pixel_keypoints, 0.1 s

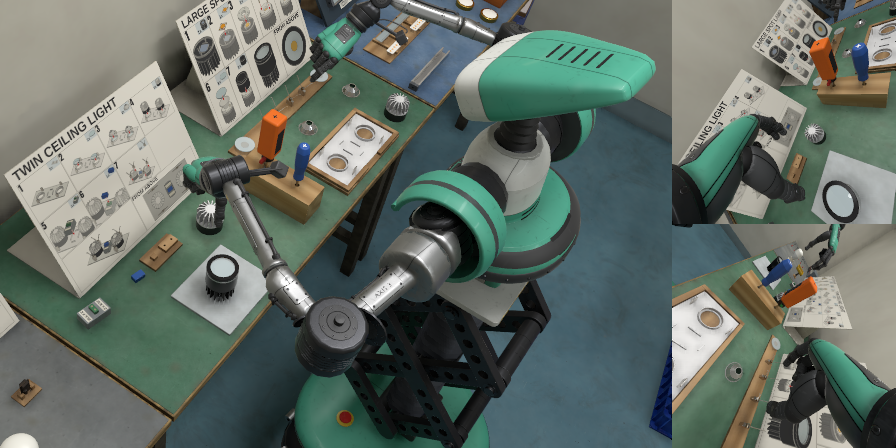R -32 -368 1886, -46 46 76, -54 54 -65, 40, tips 15 9 125, 15 85 125, 6 44 74, -10 40 66, -21 39 60. L -236 -45 1498, -19 61 77, 32 78 -54, 83, tips 15 2 125, 24 -95 125, 7 -96 125, -10 -41 66, -21 -39 59. Base. Camera 1384, 18 -62 -77

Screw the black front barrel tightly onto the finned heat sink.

R520220489504260490489277488t500495500i501505500r500500500l500500500 L381400500383492501370436499t500500500i500499500m500500500r500500499l500500500 B500500500
